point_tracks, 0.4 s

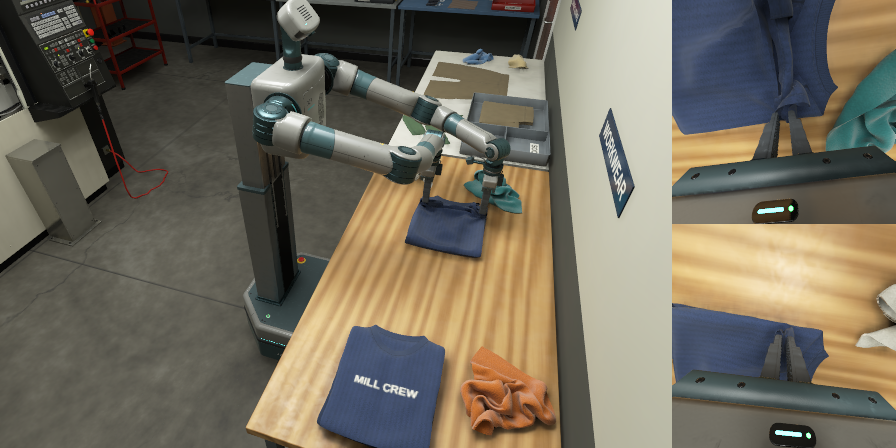R 363 -105 1797, 1 79 62, 32 -59 74, 10. L 572 -58 1732, 1 79 61, 32 -59 74, 17. Base. Camera 1941, -2 -77 -63
0: (428.4, 171.4, 1.723)
1: (424.3, 199.0, 1.786)
2: (425.6, 194.9, 1.808)
10: (488.2, 181.9, 1.658)
11: (482.4, 205.3, 1.746)
12: (481.7, 210.7, 1.718)
base: (0.000, 0.000, 0.000)

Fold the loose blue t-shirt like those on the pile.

0: (427.1, 178.1, 1.713)
1: (423.3, 204.6, 1.782)
2: (424.6, 200.5, 1.801)
10: (487.0, 189.5, 1.644)
11: (481.3, 211.8, 1.734)
12: (480.6, 216.7, 1.713)
